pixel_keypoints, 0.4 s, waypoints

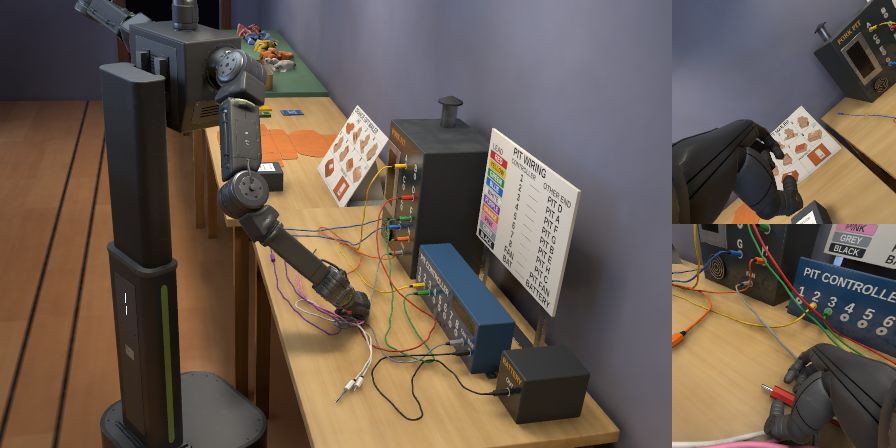R 36 231 1879, -22 62 75, 93 -11 36, 14, tips 15 21 91, 14 57 91, 5 36 62, -8 34 56, -18 32 50. L -344 -416 2381, 28 84 47, -93 35 -7, 13, tips 14 -22 90, 14 -58 92, 5 -37 62, -8 -34 55, -18 -33 50. Base. Camera 994, 5 -91 -42

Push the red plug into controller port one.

R525598496507634498519631498t498500500i500500500m500500501r500500500l500500500 L382258500389313500401306500t500500500i500500500m500500500r500500500l500500500 B500500500
